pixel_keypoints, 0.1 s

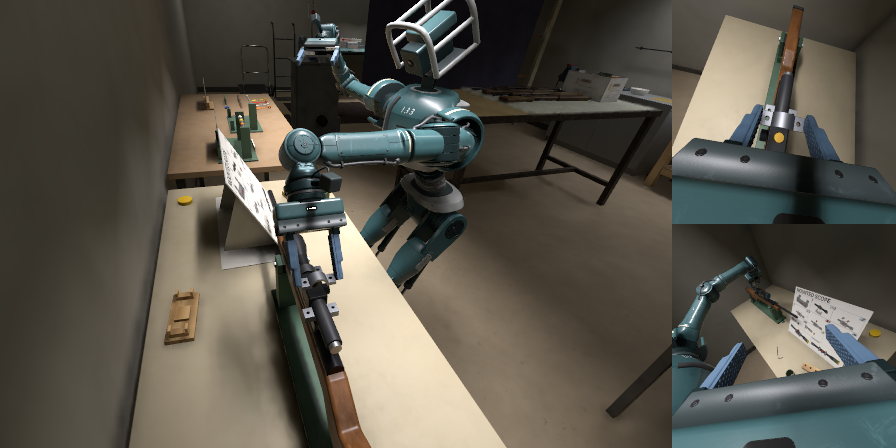R -69 -557 1121, -19 80 -57, -98 -10 18, 110. L -29 83 528, 15 98 -10, -94 12 -31, 57. Base. Camera 629, 7 -83 -55

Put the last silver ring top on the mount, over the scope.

R486232500 L470479495462594498501583492
